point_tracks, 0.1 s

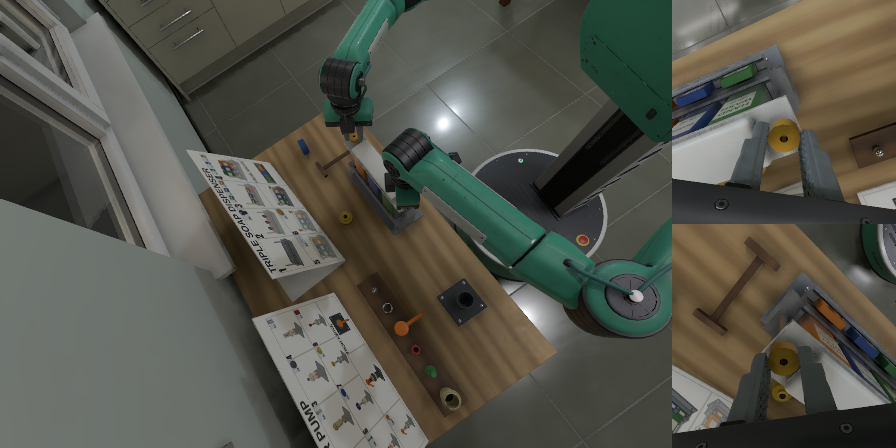R 46 -230 885, 17 31 93, 98 4 -19, 24. L 165 -61 807, 17 31 93, 0 95 -31, 26. Camera 958, -17 -31 -94
0: (346.1, 105.1, 0.772)
1: (344.2, 134.6, 0.889)
2: (361.1, 134.3, 0.880)
10: (405.6, 175.0, 0.695)
11: (405.2, 206.5, 0.800)
12: (403.9, 188.5, 0.814)

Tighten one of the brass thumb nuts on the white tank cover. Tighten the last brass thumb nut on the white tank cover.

0: (346.6, 105.4, 0.772)
1: (342.0, 134.9, 0.890)
2: (364.6, 134.6, 0.879)
10: (405.2, 175.3, 0.695)
11: (405.1, 209.4, 0.797)
12: (403.5, 186.2, 0.816)
